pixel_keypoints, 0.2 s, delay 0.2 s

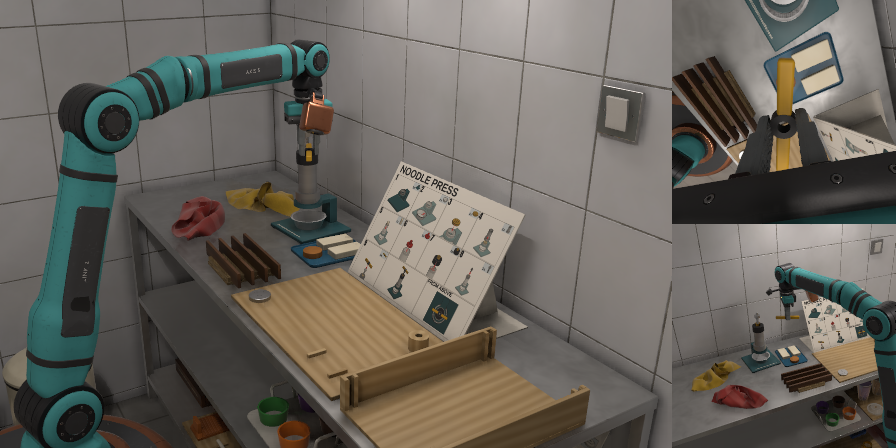R -67 -184 1797, 0 93 36, 96 -11 27, 24. Camera 767, 0 -93 -37

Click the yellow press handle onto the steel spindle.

R469270545468340544474338545
